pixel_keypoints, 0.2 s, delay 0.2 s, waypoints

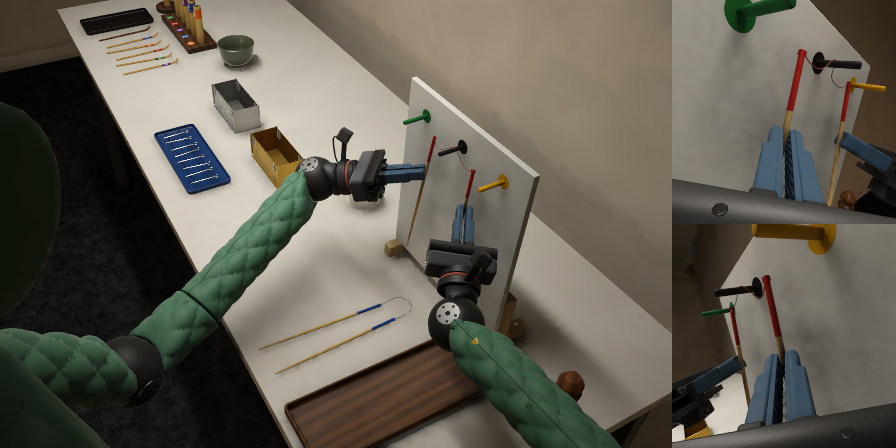R 221 -18 1157, 16 -84 51, 99 15 -6, 5. L 154 -96 1247, 93 -4 -36, -26 61 -75, 4. Camera 1044, 2 -75 -66

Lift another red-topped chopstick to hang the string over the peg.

R609590545609500540620502540 L528465512587466514588457510
